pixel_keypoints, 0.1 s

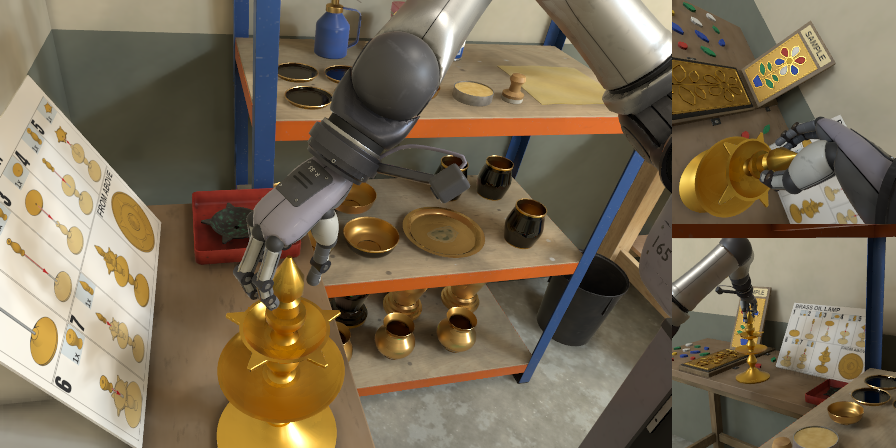R -41 55 479, -10 79 61, -81 29 -51, 35, tips 13 15 105, 20 62 105, 5 63 106, -9 34 52. Base. Camera 578, 10 -80 -60

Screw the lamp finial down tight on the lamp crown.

R458418505462562513436613492t499500500i500500500m500499500r500499502 B500500500
